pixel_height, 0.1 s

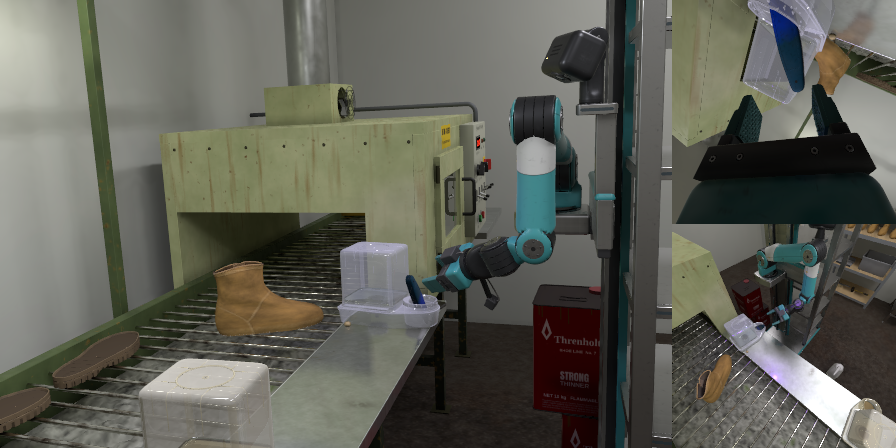R 211 376 1431, -58 35 74, -52 54 -66, 63. Camera 523, -1 17 98, 100 5 0

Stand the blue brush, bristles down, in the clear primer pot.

R437272150500500500500
